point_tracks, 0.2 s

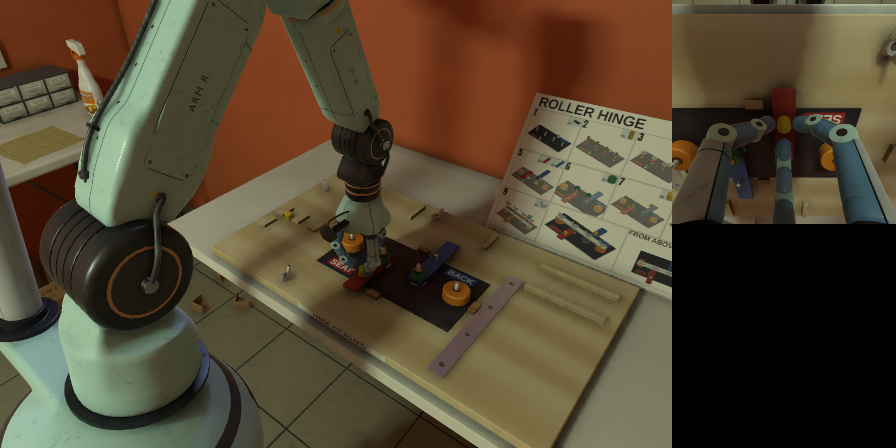R 51 71 917, 4 82 57, -32 -53 79, 24, tips 0 -20 146, 18 10 146, -17 10 146. Base. Camera 650, -4 -82 -57
0: (362.1, 206.9, 0.848)
1: (367.0, 268.6, 0.899)
2: (358.4, 254.5, 0.934)
3: (0.000, -0.020, 0.146)
4: (0.018, 0.010, 0.146)
5: (-0.017, 0.010, 0.146)
base: (0.000, 0.000, 0.000)

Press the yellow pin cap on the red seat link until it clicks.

0: (362.1, 204.5, 0.846)
1: (367.0, 266.5, 0.897)
2: (358.4, 252.4, 0.931)
4: (0.017, 0.009, 0.146)
